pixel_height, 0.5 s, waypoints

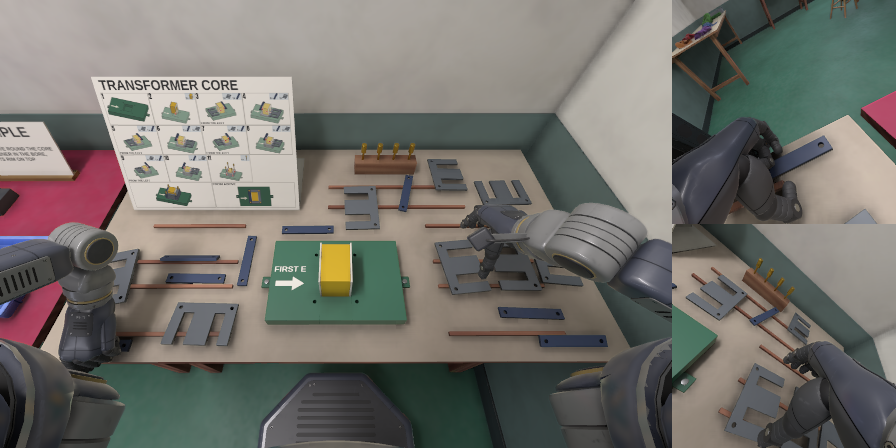R 270 478 279, 0 100 1, 0 -1 100, 95, tips 15 -8 124, 21 102 125, 4 102 125, -13 102 122, -27 98 105. L -461 597 121, -22 98 1, -3 -2 100, 25, tips 16 -17 107, 17 -70 108, 6 -44 74, -10 -40 66, -21 -39 60. Base. Head 0 55. Camera 593, 0 82 57, 100 0 0

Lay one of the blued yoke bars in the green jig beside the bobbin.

R474246115500500500501t500499501i500501500m500500500r500501500l499504498 L101346000500500500495t500500500i501510500m500500499r501500500l501500500 B500500500
